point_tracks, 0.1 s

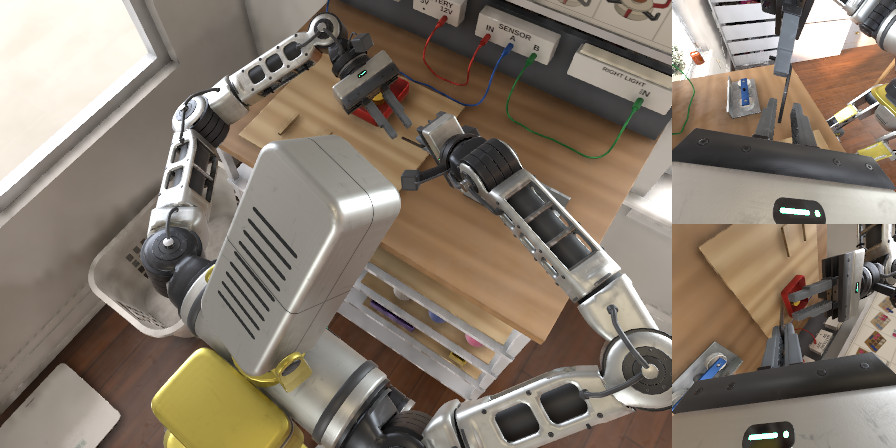R 150 -137 883, -24 -31 92, -54 -74 -39, 4. L 109 -170 929, 59 80 -8, -81 59 0, 21. Base. Camera 901, -7 -47 -88
0: (458.1, 154.3, 0.772)
1: (428.8, 146.3, 0.888)
2: (421.8, 134.6, 0.878)
10: (356.7, 71.7, 0.938)
11: (388.1, 132.5, 0.929)
12: (406.9, 118.6, 0.929)
base: (0.000, 0.000, 0.000)

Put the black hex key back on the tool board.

0: (458.1, 154.4, 0.772)
1: (428.2, 145.4, 0.887)
2: (422.4, 135.7, 0.879)
10: (363.2, 80.3, 0.937)
11: (394.7, 141.2, 0.928)
12: (413.6, 127.3, 0.928)
